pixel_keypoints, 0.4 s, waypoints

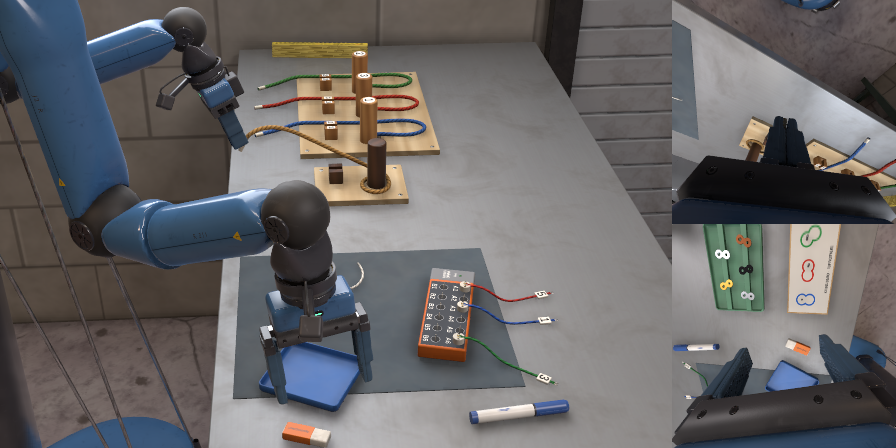R -16 185 1153, 13 87 47, -96 23 -17, 94. L -177 -154 1737, 35 78 52, -35 -41 84, 6. Base. Camera 1769, -1 -84 -54

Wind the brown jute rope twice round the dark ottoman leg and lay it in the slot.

R472603500 L386330465411422454414426456 B500500500
